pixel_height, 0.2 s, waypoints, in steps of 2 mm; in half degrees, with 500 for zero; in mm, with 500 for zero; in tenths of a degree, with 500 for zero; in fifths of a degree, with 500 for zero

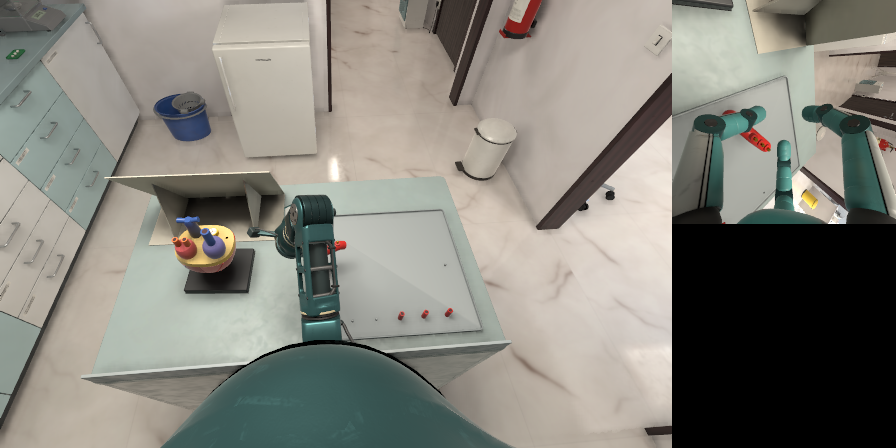R -86 663 456, -1 75 66, 59 -53 61, 50, tips 0 -33 152, 29 17 152, -29 16 153. Base. Head -5 54. Camera 1721, 0 81 58, 100 0 0

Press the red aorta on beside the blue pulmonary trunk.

R308234521481528512501t500500500i500500500m500500500 B500500500 E501500
